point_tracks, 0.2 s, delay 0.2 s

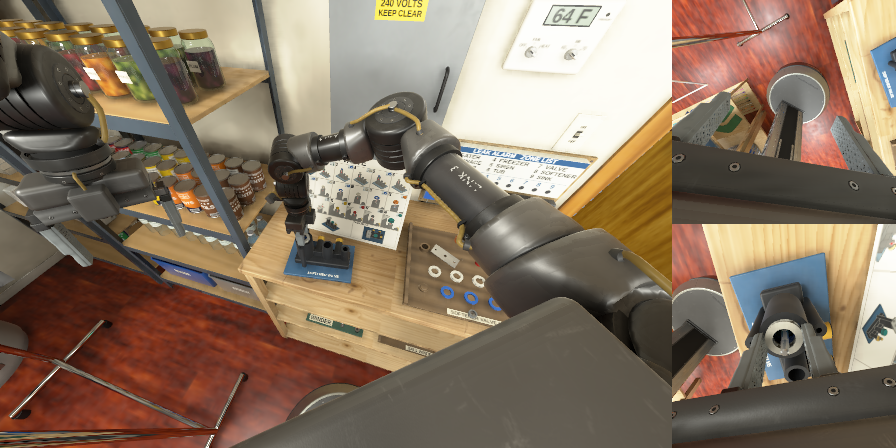R -104 38 708, 0 67 74, 15 -73 66, 38. L -316 27 353, -7 76 65, 82 -33 47, 110. Head -20 48. Camera 1525, 0 -67 -74
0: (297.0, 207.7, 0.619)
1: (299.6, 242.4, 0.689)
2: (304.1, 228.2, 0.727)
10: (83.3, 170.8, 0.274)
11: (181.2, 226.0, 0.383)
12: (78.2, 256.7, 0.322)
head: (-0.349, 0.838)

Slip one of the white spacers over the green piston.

0: (297.1, 207.8, 0.620)
1: (299.3, 243.7, 0.686)
2: (304.5, 227.1, 0.731)
10: (83.5, 170.8, 0.274)
11: (181.3, 225.9, 0.383)
12: (78.3, 256.6, 0.322)
